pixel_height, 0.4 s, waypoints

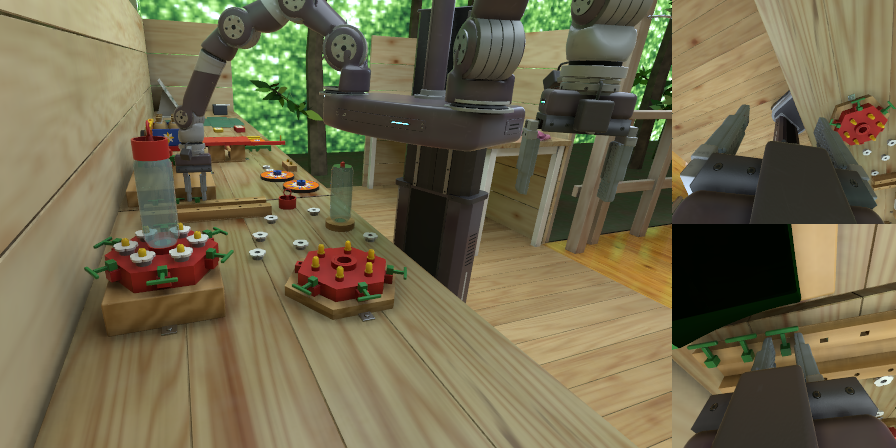R -392 366 1114, 3 100 -9, 95 0 32, 30. L 312 139 519, 0 100 -1, -98 0 21, 94. Base. Camera 405, 1 37 93, 100 -4 0

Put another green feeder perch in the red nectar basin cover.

R196194043500500500470 L563186267 B501500500
